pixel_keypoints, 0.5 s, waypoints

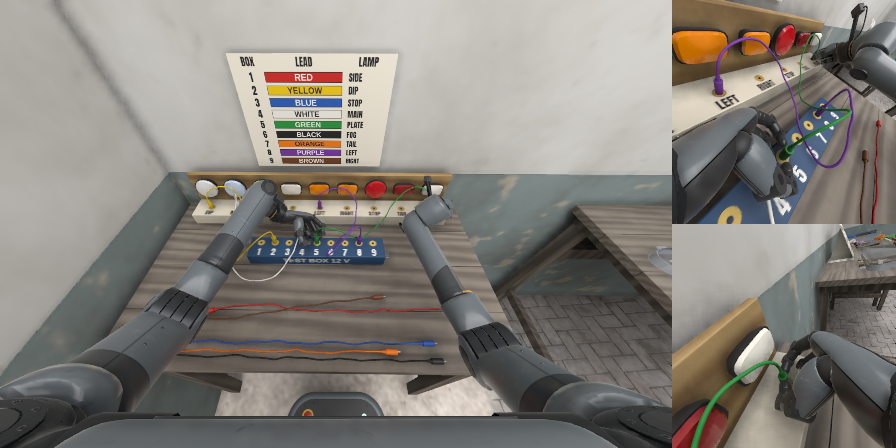R 339 -65 822, -16 -6 99, 99 1 16, 0, tips 17 35 107, 25 59 109, 6 45 63, -14 43 56. L -64 57 720, 48 88 1, -60 34 -72, 12, tips 18 -25 108, 26 -64 109, 6 -44 75, -13 -40 65. Base. Head 0 49. Camera 631, 0 -66 -75

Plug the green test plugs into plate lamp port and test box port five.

R613473506590474506593474504t505522488i499480486m500500501r500499501 L460476482478527504482522492t497497499i500500500m500500500r500500505 B500500500 E501500
